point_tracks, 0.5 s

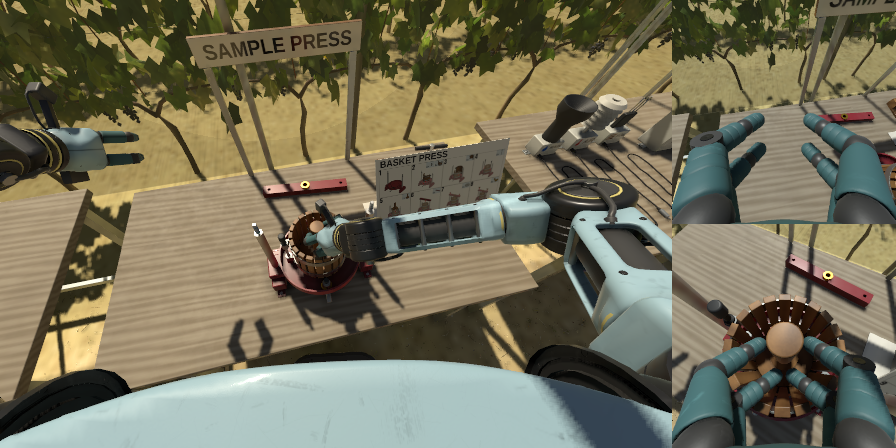R -35 30 641, -40 2 92, 75 -57 34, 37, tips 18 -26 131, 19 27 132, -19 10 127, -19 -10 127. L -420 -148 493, -4 -32 95, 100 -4 3, 40, tips 19 28 131, 19 -28 131, -19 -28 131, -19 28 131. Base. Camera 780, 0 -52 -86
0: (341.1, 236.2, 0.531)
1: (312.3, 241.5, 0.632)
2: (329.6, 228.4, 0.651)
3: (0.018, -0.026, 0.131)
4: (0.019, 0.027, 0.132)
5: (-0.019, 0.010, 0.127)
6: (-0.019, -0.010, 0.127)
10: (56.9, 149.9, 0.379)
11: (134.2, 146.4, 0.494)
12: (102.8, 147.4, 0.492)
13: (0.019, 0.028, 0.131)
14: (0.019, -0.028, 0.131)
15: (-0.019, -0.028, 0.131)
16: (-0.019, 0.028, 0.131)
base: (0.000, 0.000, 0.000)

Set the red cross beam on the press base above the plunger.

0: (341.1, 236.2, 0.532)
1: (311.0, 242.5, 0.631)
2: (330.8, 227.4, 0.653)
3: (0.018, -0.031, 0.131)
4: (0.019, 0.031, 0.131)
5: (-0.019, 0.030, 0.131)
6: (-0.019, -0.030, 0.131)
10: (57.1, 149.8, 0.379)
11: (134.3, 146.4, 0.494)
12: (102.8, 147.4, 0.492)
13: (0.019, 0.027, 0.131)
